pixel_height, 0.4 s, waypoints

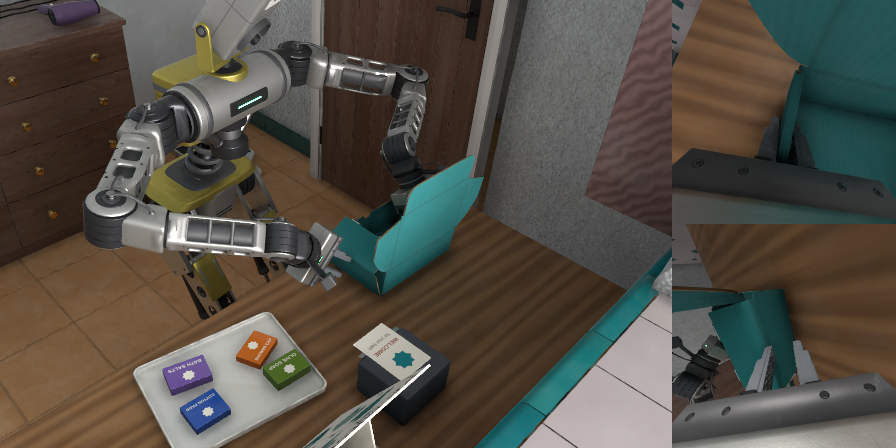R 34 860 980, 53 68 50, -50 73 -47, 27. L 246 905 1154, 41 84 -35, -70 4 -71, 15. Base. Camera 928, 2 61 79, 100 -3 0

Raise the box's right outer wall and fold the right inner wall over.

R342260075505500495519 L430234011500499498497 B500500500
